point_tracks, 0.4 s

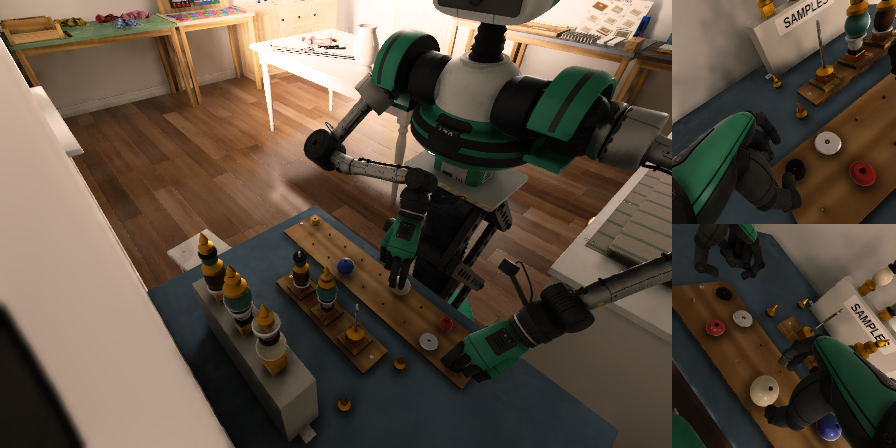R 158 117 818, 0 75 66, -44 59 -68, 57, tips 15 11 124, 24 83 126, 6 83 125, -10 40 66, -22 40 59. L 247 265 688, -16 58 80, 89 -26 37, 26, tips 16 -19 106, 16 -76 107, 6 -43 74, -10 -40 66, -22 -39 60. Base. Camera 702, 1 -76 -66
0: (408.6, 235.2, 0.739)
1: (406.2, 261.3, 0.844)
2: (396.4, 283.3, 0.792)
3: (0.015, 0.011, 0.124)
4: (0.024, 0.083, 0.126)
5: (0.006, 0.083, 0.125)
6: (-0.010, 0.040, 0.066)
7: (-0.022, 0.040, 0.059)
10: (489.6, 336.4, 0.592)
11: (467.0, 350.7, 0.697)
12: (449.6, 359.9, 0.680)
13: (0.016, -0.019, 0.106)
14: (0.016, -0.076, 0.107)
15: (0.006, -0.043, 0.074)
16: (-0.010, -0.040, 0.066)
17: (-0.022, -0.039, 0.060)
base: (0.000, 0.000, 0.000)

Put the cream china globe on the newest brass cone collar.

0: (407.4, 238.5, 0.746)
1: (405.7, 263.9, 0.851)
2: (395.8, 286.2, 0.798)
3: (0.015, 0.010, 0.124)
5: (0.006, 0.082, 0.125)
7: (-0.021, 0.040, 0.059)
10: (489.4, 336.7, 0.592)
11: (467.0, 350.8, 0.697)
12: (449.6, 360.1, 0.680)
13: (0.016, -0.018, 0.106)
17: (-0.021, -0.039, 0.060)
